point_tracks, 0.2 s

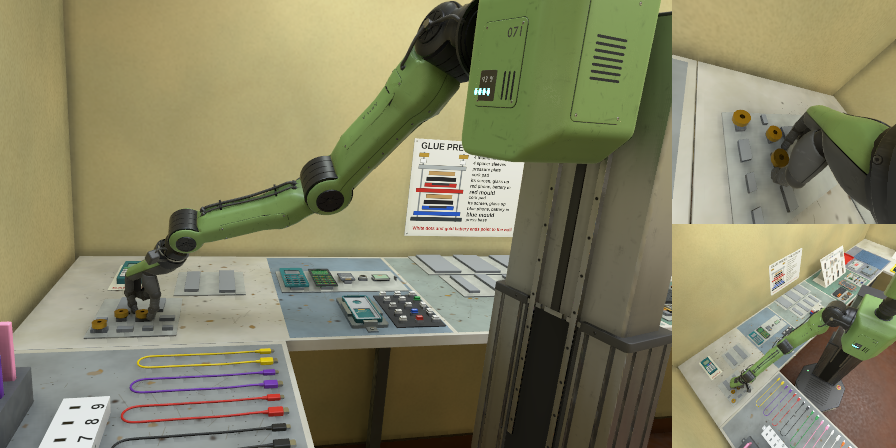R -406 183 1064, -9 97 24, -86 -20 46, 18, tips 15 24 124, 15 70 125, 6 43 74, -10 40 66. Base. Camera 478, 7 -97 -23
0: (142.1, 255.7, 1.035)
1: (148.2, 312.5, 1.055)
2: (135.7, 307.4, 1.072)
3: (0.015, 0.024, 0.124)
4: (0.015, 0.070, 0.125)
5: (0.006, 0.043, 0.074)
6: (-0.010, 0.040, 0.066)
base: (0.000, 0.000, 0.000)

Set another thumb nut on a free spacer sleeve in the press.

0: (142.1, 255.6, 1.035)
1: (147.2, 312.0, 1.056)
2: (136.8, 307.8, 1.071)
3: (0.015, 0.028, 0.124)
4: (0.015, 0.065, 0.125)
